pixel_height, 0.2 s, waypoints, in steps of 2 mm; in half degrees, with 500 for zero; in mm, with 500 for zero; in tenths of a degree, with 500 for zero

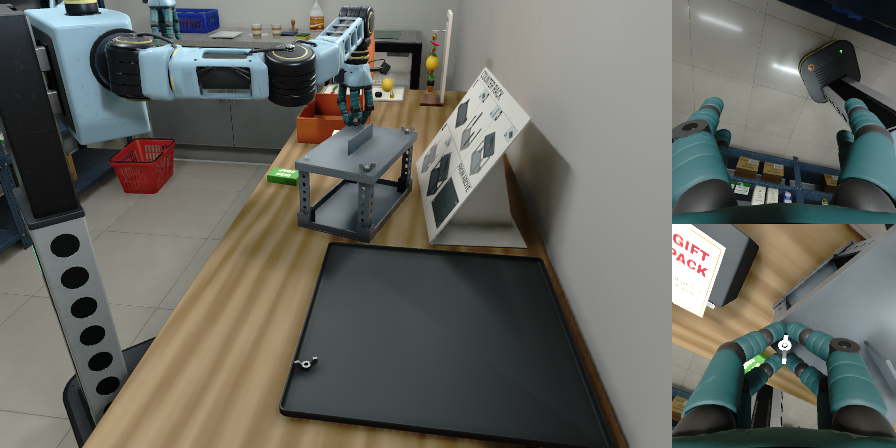R 46 372 1196, 0 100 0, 43 0 -90, 0, tips 18 -5 131, 19 9 131, -19 7 131, -19 -7 131. L -468 231 1470, 0 100 0, 14 0 -99, 112, tips 19 66 131, 19 -66 131, -19 -66 131, -19 66 131. Base. Camera 1404, 0 49 87, 100 0 0

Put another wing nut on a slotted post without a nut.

R354118515500570500500t500508496i501487494m501490495r501512495 L167038586 B500500500
